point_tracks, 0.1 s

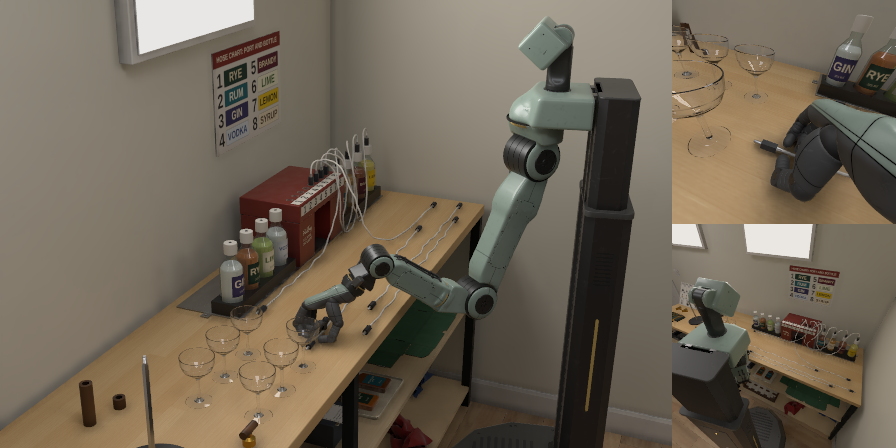R -55 301 2319, -16 99 -5, -93 -13 33, 7, tips 23 38 128, 24 75 130, 8 52 90, -13 48 80. Base. Camera 1125, 0 -93 -37
0: (321.1, 295.3, 2.326)
1: (318.2, 343.3, 2.315)
2: (308.4, 341.4, 2.324)
3: (0.023, 0.038, 0.128)
4: (0.024, 0.075, 0.130)
5: (0.008, 0.052, 0.090)
6: (-0.013, 0.048, 0.080)
base: (0.000, 0.000, 0.000)

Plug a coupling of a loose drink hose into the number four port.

0: (321.0, 295.7, 2.326)
1: (317.3, 343.5, 2.316)
2: (309.4, 342.0, 2.323)
3: (0.023, 0.041, 0.128)
4: (0.025, 0.070, 0.130)
5: (0.008, 0.053, 0.090)
6: (-0.013, 0.049, 0.080)
